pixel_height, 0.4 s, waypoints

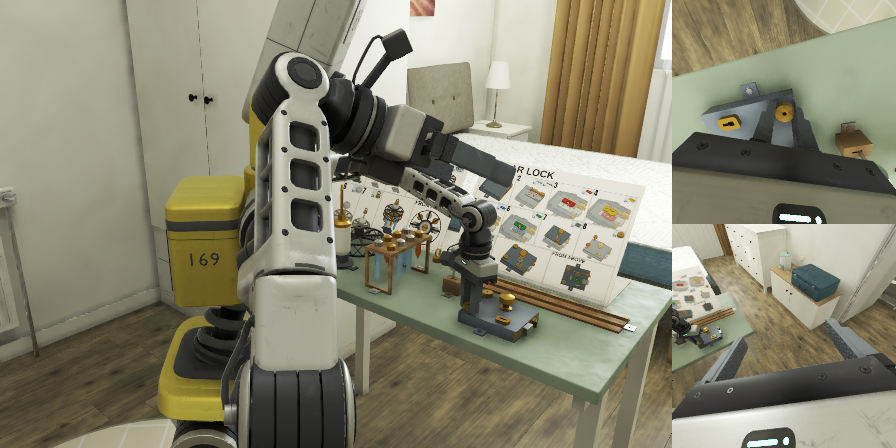R 142 161 601, 89 42 20, 31 -22 -92, 110. L 298 611 1147, 0 100 0, -37 0 93, 24. Base. Camera 652, 0 34 94, 100 0 0

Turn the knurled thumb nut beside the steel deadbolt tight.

R468171492 L469305041499585500510 B500500500
